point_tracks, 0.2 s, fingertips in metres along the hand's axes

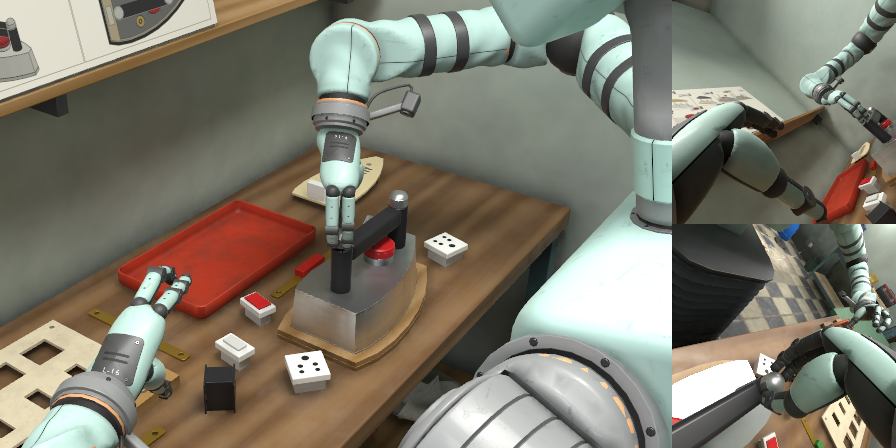R 7 10 1027, -3 87 49, -14 48 -87, 20, tips 13 22 104, 20 55 105, 6 54 105. L -147 99 808, 16 6 99, -12 99 -4, 81, tips 13 10 103, 18 -89 104, 3 -90 105. Base. Camera 650, 3 -87 -49
0: (344.3, 134.3, 0.969)
1: (343.5, 223.2, 1.045)
2: (338.6, 240.5, 1.010)
3 thumb: (0.013, 0.022, 0.104)
4 index: (0.020, 0.055, 0.105)
5 middle: (0.006, 0.054, 0.105)
10: (117.3, 343.4, 0.690)
11: (162.6, 390.6, 0.806)
12: (177.6, 278.4, 0.811)
13 thumb: (0.013, 0.010, 0.103)
14 index: (0.018, -0.089, 0.104)
15 middle: (0.003, -0.090, 0.105)
base: (0.000, 0.000, 0.000)

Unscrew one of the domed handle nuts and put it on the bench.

0: (344.0, 134.7, 0.969)
1: (340.0, 223.8, 1.044)
2: (341.8, 240.5, 1.011)
3 thumb: (0.013, 0.023, 0.104)
4 index: (0.019, 0.055, 0.105)
5 middle: (0.006, 0.053, 0.105)
10: (116.9, 343.7, 0.690)
11: (162.4, 390.8, 0.806)
12: (177.3, 278.6, 0.811)
